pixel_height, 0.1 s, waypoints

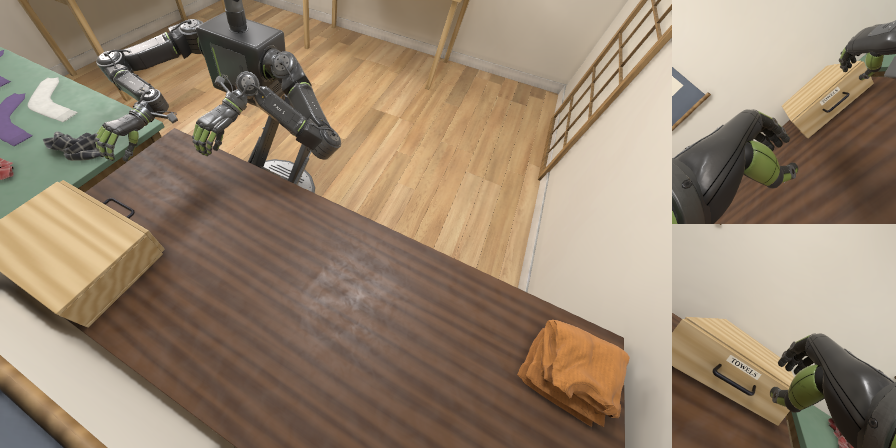R -658 699 709, -31 71 -63, -30 -70 -64, 34, tips 15 22 124, 21 71 125, 4 72 125, -13 72 121, -28 74 109. L -362 651 712, -26 91 -33, 58 42 69, 34, tips 15 -22 124, 21 -71 125, 4 -72 125, -12 -71 121, -27 -74 109. Base. Camera 886, 4 83 56, 100 -5 0

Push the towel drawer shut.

R115144206509498495499t500500500m500500499r500500500l500500500 L208147234t500500500i500500500m500500500r500500500l500500500 B500500500
